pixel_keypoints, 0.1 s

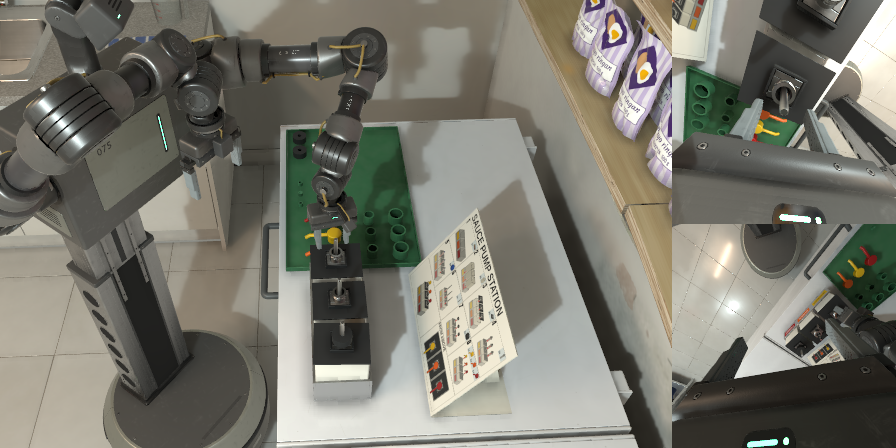R -237 -96 1295, 0 67 74, 58 -60 55, 110. L -9 41 1606, 0 68 73, -97 19 -17, 58. Base. Camera 1434, 0 -67 -74

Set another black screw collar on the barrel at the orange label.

R372357500 L493452531479510528507496532 B500500500
